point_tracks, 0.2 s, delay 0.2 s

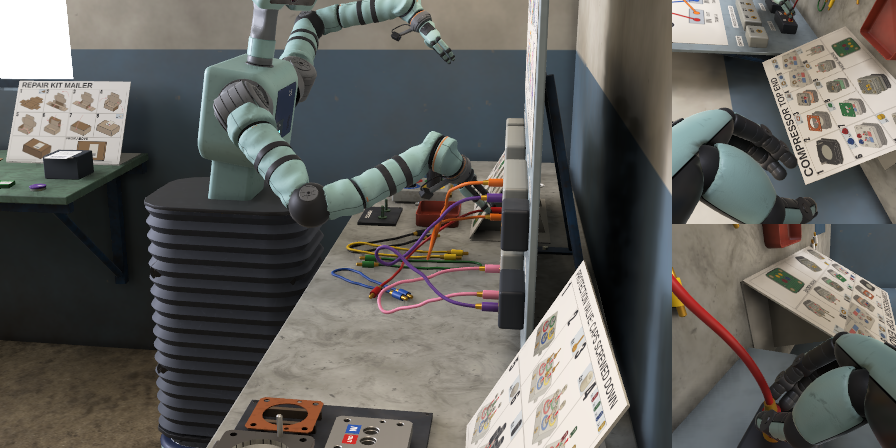R 335 -35 2004, 65 75 9, 19 -27 94, 11, tips 14 27 104, 18 50 105, 3 52 105. L 314 -467 2574, 62 72 31, -16 -27 95, 27, tips 13 -19 104, 18 -59 105, 3 -59 105. Base. Camera 659, -2 -96 -28
0: (452.2, 165.8, 1.993)
1: (486.9, 209.0, 1.989)
2: (487.4, 205.4, 2.019)
3: (0.014, 0.027, 0.104)
4: (0.018, 0.050, 0.105)
5: (0.003, 0.052, 0.105)
10: (420.9, 24.3, 2.537)
11: (443.8, 56.9, 2.596)
12: (448.4, 58.5, 2.551)
13: (0.013, -0.019, 0.104)
14: (0.018, -0.059, 0.105)
15: (0.003, -0.059, 0.105)
base: (0.000, 0.000, 0.000)

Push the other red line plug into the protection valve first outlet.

0: (452.2, 165.7, 1.993)
1: (486.9, 209.7, 1.983)
2: (487.5, 204.5, 2.025)
3: (0.012, 0.020, 0.104)
4: (0.018, 0.058, 0.105)
5: (0.003, 0.058, 0.105)
10: (420.8, 24.4, 2.537)
11: (443.8, 56.9, 2.596)
12: (448.4, 58.5, 2.552)
